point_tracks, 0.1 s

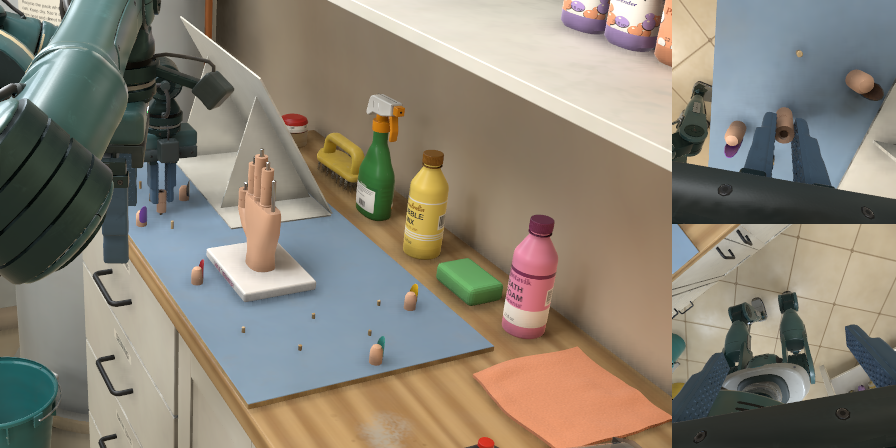R -196 -4 889, -7 90 42, 12 43 -89, 110. L -302 -51 1682, -8 90 43, 89 -13 44, 16. Base. Camera 735, 7 -90 -42
0: (117.6, 92.2, 0.838)
1: (125.0, 190.0, 0.947)
2: (114.6, 250.7, 0.830)
10: (160.7, 128.4, 1.631)
11: (170.5, 192.5, 1.690)
12: (150.6, 195.0, 1.674)
base: (0.000, 0.000, 0.000)

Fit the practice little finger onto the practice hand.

0: (117.3, 92.2, 0.837)
1: (124.8, 190.0, 0.946)
2: (114.3, 250.8, 0.830)
10: (166.3, 114.2, 1.605)
11: (171.8, 180.4, 1.660)
12: (160.3, 181.8, 1.651)
